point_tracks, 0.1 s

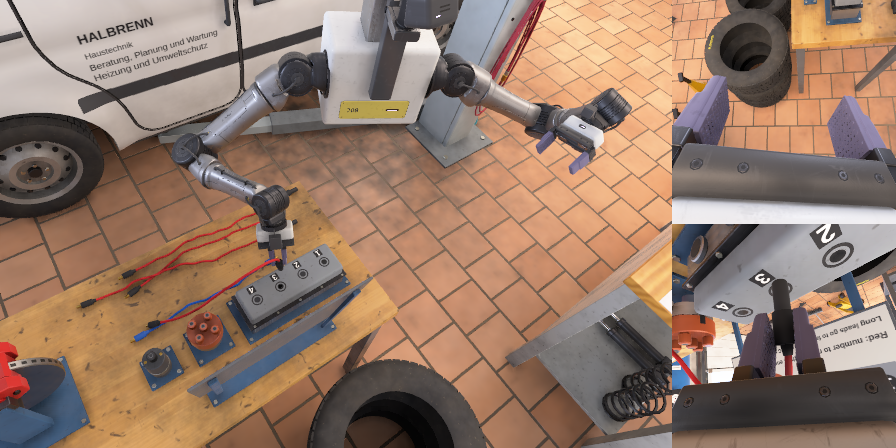R -158 94 1198, 6 87 49, 99 -11 9, 20. L 571 -173 1119, -70 70 12, -49 -60 63, 94. Camera 1263, 11 -53 -84
0: (272.3, 219.1, 1.140)
1: (270.5, 258.1, 1.196)
2: (285.0, 256.4, 1.200)
10: (592.2, 121.9, 1.105)
11: (538.8, 145.1, 1.155)
12: (574.8, 167.4, 1.083)

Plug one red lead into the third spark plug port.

0: (272.4, 223.4, 1.144)
1: (274.1, 264.2, 1.189)
2: (281.3, 263.0, 1.193)
10: (592.3, 122.0, 1.105)
11: (538.8, 145.1, 1.155)
12: (574.8, 167.4, 1.083)
